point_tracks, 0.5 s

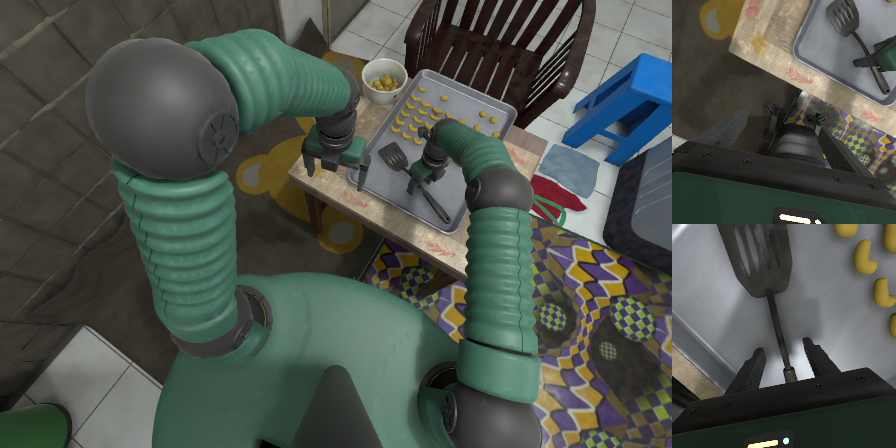R 265 -122 988, 0 36 93, 84 -50 20, 59. L 0 -108 725, 0 36 93, 95 30 -12, 110. Base. Camera 1475, 0 -36 -93
0: (429.1, 164.1, 0.876)
1: (408.4, 190.5, 0.980)
2: (428.2, 178.5, 0.995)
10: (334.8, 146.0, 0.613)
11: (361.5, 184.5, 0.717)
12: (308.7, 168.7, 0.732)
base: (0.000, 0.000, 0.000)

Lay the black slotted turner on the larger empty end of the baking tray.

0: (431.5, 159.6, 0.852)
1: (410.1, 187.1, 0.956)
2: (430.2, 174.8, 0.972)
10: (334.9, 146.0, 0.613)
11: (361.5, 184.5, 0.717)
12: (308.7, 168.7, 0.732)
